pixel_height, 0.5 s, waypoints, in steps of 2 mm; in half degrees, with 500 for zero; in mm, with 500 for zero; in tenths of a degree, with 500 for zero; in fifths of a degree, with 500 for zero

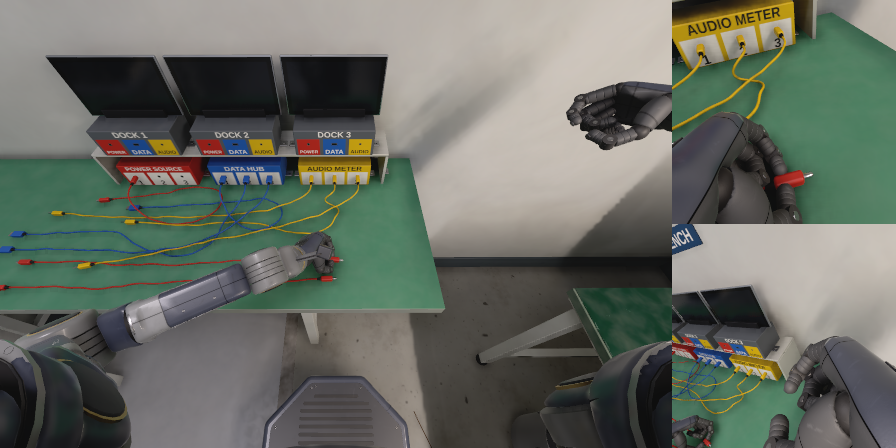R 384 268 373, -81 56 -16, -20 0 98, 11, tips 17 29 107, 18 66 108, 6 43 74, -10 40 66, -22 39 60. L -8 612 329, 50 87 -1, -1 0 -100, 1, tips 18 -35 105, 19 -58 107, 6 -44 72, -10 -40 64, -21 -39 58. Base. Head 0 54. Camera 1411, 0 81 59, 100 0 0

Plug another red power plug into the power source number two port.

R575132571500499500501t500500500i499499500m500500500r500500500l501500500 L332259400500500500499t501488494i502511494m500500494r500500495l500499496 B500500500 E499499
